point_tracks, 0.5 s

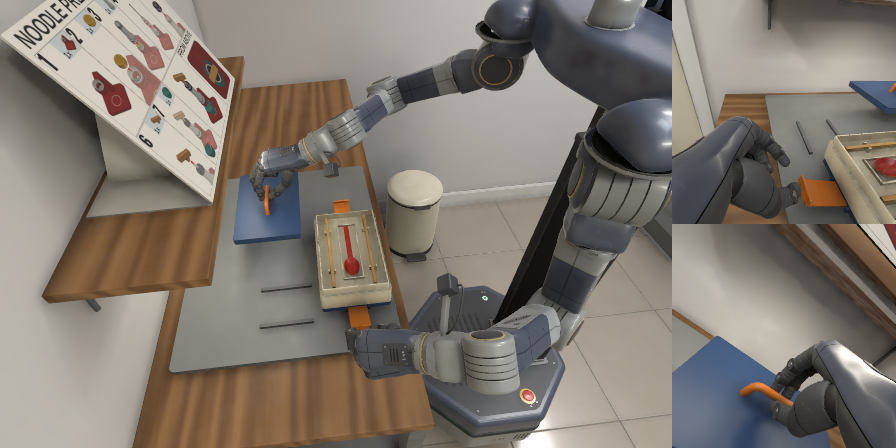R -160 -69 903, -38 67 64, -92 -21 -33, 5, tips 15 35 124, 24 55 125, 6 56 125, -10 42 56, -22 42 51. L 51 190 699, -20 6 98, 97 -10 20, 11, tips 15 -28 124, 16 -65 125, 6 -43 74, -10 -40 66, -21 -39 60. Base. Camera 1534, -5 -70 -72
0: (280.6, 151.8, 0.827)
1: (270.8, 194.3, 0.907)
2: (260.0, 191.7, 0.899)
3: (0.015, 0.035, 0.124)
4: (0.024, 0.055, 0.125)
5: (0.006, 0.056, 0.125)
6: (-0.010, 0.042, 0.056)
7: (-0.022, 0.042, 0.051)
10: (385.4, 346.3, 0.582)
11: (371.8, 328.4, 0.703)
12: (355.0, 331.1, 0.696)
13: (0.015, -0.028, 0.124)
14: (0.016, -0.065, 0.125)
15: (0.006, -0.043, 0.074)
16: (-0.010, -0.040, 0.066)
17: (-0.021, -0.039, 0.060)
base: (0.000, 0.000, 0.000)

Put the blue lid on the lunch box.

0: (331.3, 167.4, 0.769)
1: (315.1, 211.1, 0.848)
2: (306.4, 209.1, 0.842)
3: (0.016, 0.048, 0.120)
4: (0.022, 0.050, 0.123)
5: (0.005, 0.050, 0.122)
7: (-0.021, 0.041, 0.051)
10: (385.4, 346.4, 0.582)
11: (369.0, 328.9, 0.702)
12: (358.0, 330.7, 0.698)
13: (0.015, -0.035, 0.124)
14: (0.016, -0.057, 0.125)
15: (0.006, -0.044, 0.074)
16: (-0.010, -0.040, 0.065)
17: (-0.021, -0.039, 0.059)
